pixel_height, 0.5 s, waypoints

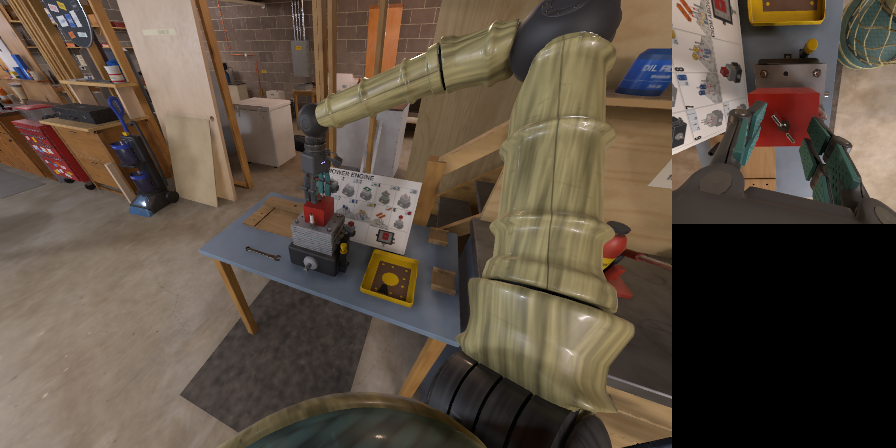R -61 385 660, 0 100 1, -64 1 -77, 54. Base. Head -32 38. Camera 682, 0 62 79, 100 0 0

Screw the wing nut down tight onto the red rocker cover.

R317193295500410500446 E501500
